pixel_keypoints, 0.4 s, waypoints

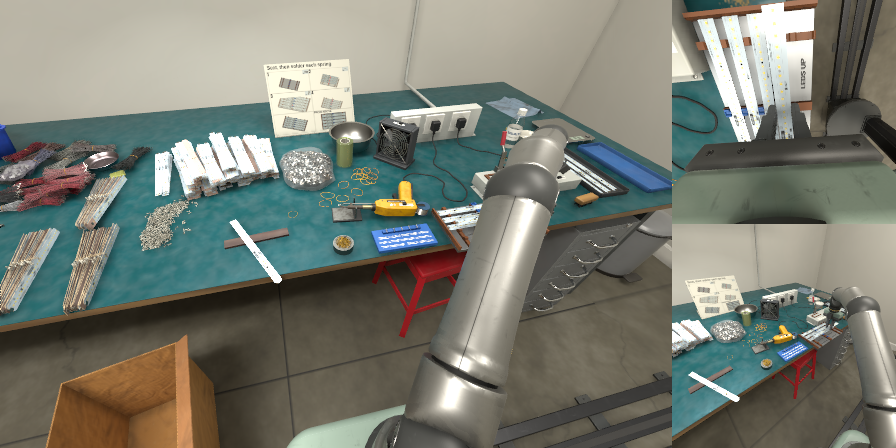R 503 -36 841, 0 72 69, 23 68 -70, 20. Base. Camera 641, 0 -72 -70

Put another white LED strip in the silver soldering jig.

R686446532666491521670497538 B500499500
